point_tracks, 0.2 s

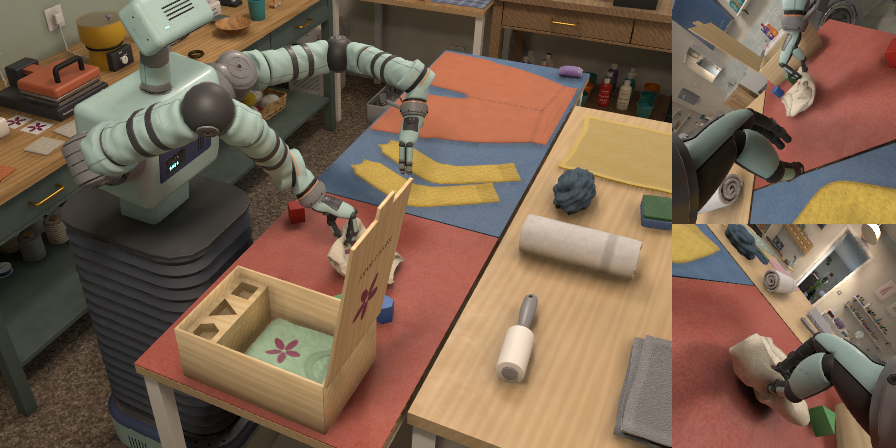R 23 31 1565, 16 83 54, 93 5 -36, 2, tips 12 25 105, 18 39 105, 4 40 106. L 163 -137 1700, 2 86 51, 14 -51 85, 31, tips 13 -18 104, 18 -61 105, 3 -61 105. Base. Camera 1004, -3 -81 -58
0: (336.7, 189.9, 1.500)
1: (341.1, 237.0, 1.569)
2: (350.7, 237.6, 1.561)
3: (0.012, 0.025, 0.105)
4: (0.018, 0.039, 0.105)
5: (0.004, 0.040, 0.106)
10: (406.4, 116.7, 1.638)
11: (405.2, 160.0, 1.721)
12: (404.0, 169.4, 1.678)
13: (0.013, -0.018, 0.104)
14: (0.018, -0.061, 0.105)
15: (0.003, -0.061, 0.105)
base: (0.000, 0.000, 0.000)

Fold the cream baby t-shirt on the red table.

0: (332.7, 190.6, 1.507)
1: (337.5, 237.5, 1.575)
2: (346.1, 238.1, 1.567)
3: (0.015, 0.052, 0.094)
4: (0.015, 0.023, 0.096)
5: (0.004, 0.030, 0.100)
10: (406.3, 116.7, 1.638)
11: (405.2, 159.9, 1.721)
12: (404.0, 169.4, 1.678)
